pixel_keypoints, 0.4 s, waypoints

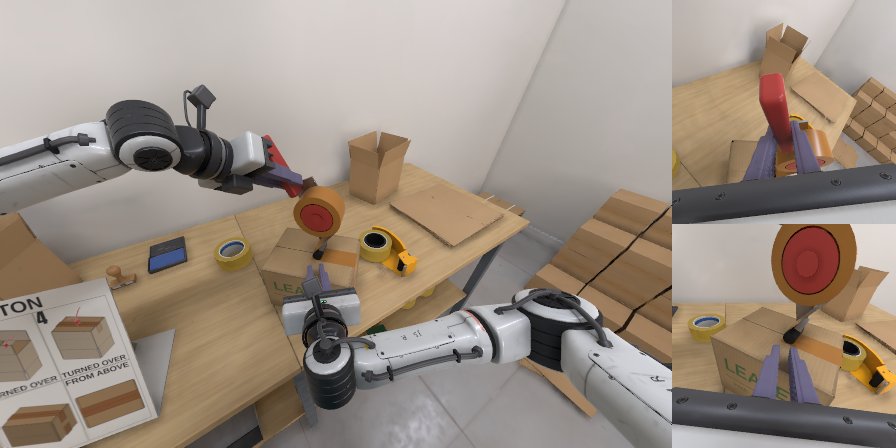R -47 110 532, -15 -29 95, 99 -10 13, 14. L -97 -91 491, 47 3 88, 86 -21 -46, 22. Base. Camera 589, 0 -78 -63

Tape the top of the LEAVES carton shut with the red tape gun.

R484617509473573509486570509 L377420557432435549426440529 B500500500
